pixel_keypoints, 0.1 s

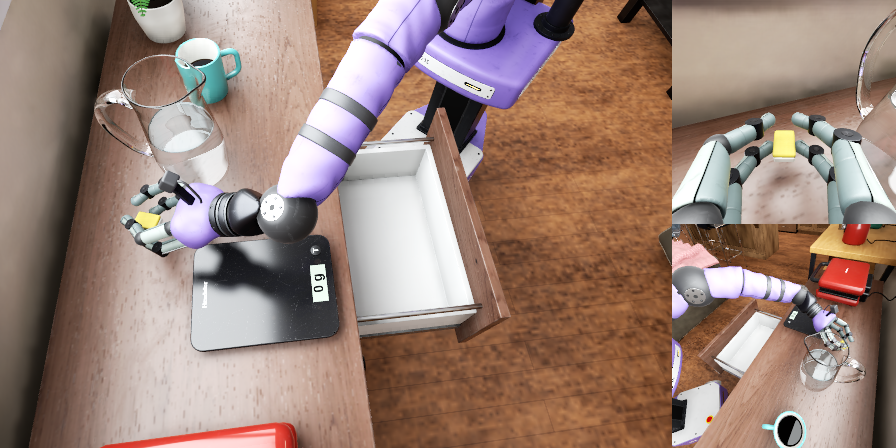R -290 -11 602, -91 1 41, 19 -87 45, 17, tips 19 -17 146, 18 17 147, -18 19 148, -18 -19 148. Camera 1401, 4 -45 -89

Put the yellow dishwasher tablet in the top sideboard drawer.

R404489484334516484344479488t500500500i500500500m500493498r500506499
